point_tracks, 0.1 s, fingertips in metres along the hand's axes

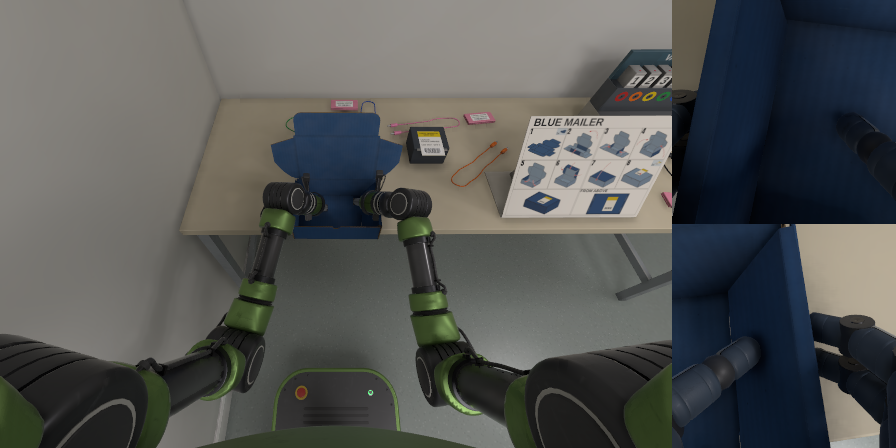R 116 -68 895, 9 -10 99, 100 2 -9, 24, tips 0 -22 142, 12 19 144, -12 19 144. L -101 -46 911, -23 5 97, 97 2 23, 61, tips 0 40 146, 12 -38 146, -12 -37 147. Base. Head 0 58. Camera 1577, 0 -53 -85
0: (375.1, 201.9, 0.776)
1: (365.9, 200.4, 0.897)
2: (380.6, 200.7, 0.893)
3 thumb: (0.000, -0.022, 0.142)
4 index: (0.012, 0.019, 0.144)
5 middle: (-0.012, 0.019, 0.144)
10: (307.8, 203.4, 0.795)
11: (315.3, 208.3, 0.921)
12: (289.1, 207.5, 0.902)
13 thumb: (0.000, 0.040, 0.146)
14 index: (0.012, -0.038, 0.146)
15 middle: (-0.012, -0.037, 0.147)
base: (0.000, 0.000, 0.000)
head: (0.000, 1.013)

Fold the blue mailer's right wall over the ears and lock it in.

0: (367.5, 202.7, 0.801)
1: (369.1, 199.9, 0.919)
2: (376.0, 199.2, 0.914)
3 thumb: (0.000, -0.012, 0.140)
4 index: (0.012, 0.005, 0.141)
5 middle: (-0.012, 0.006, 0.141)
10: (308.3, 205.5, 0.802)
11: (316.5, 210.8, 0.929)
12: (287.9, 209.5, 0.908)
13 thumb: (0.000, 0.049, 0.146)
14 index: (0.012, -0.038, 0.147)
